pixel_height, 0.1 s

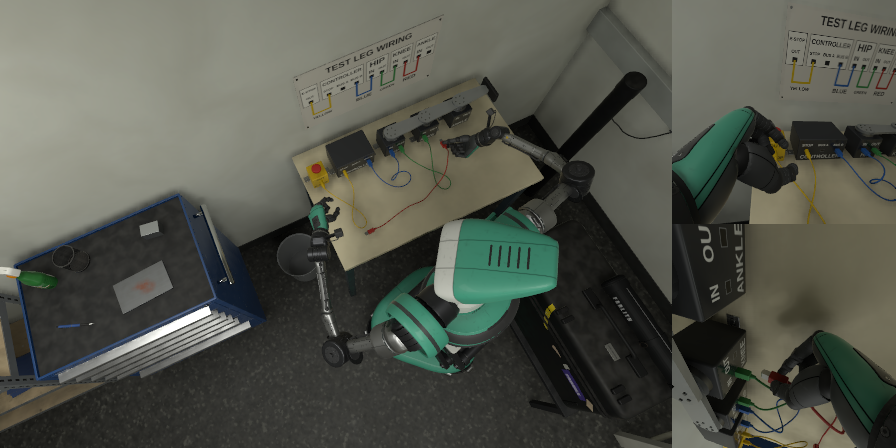R 355 1554 852, -98 18 7, 18 98 4, 0, tips 18 36 124, 16 58 125, 7 46 62, -10 43 55, -22 42 51. L -94 1417 544, 48 64 61, 56 31 -77, 13, tips 15 -27 124, 15 -67 125, 6 -43 74, -10 -40 66, -22 -39 60. Base. Camera 1620, -6 95 32, 100 6 0

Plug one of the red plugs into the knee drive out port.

R443142046500503501499t501524490i505475489m500500500r500500500l500500500 L333204203500500500499t499500500i500500500m500500500r500500500l500500500 B500500500
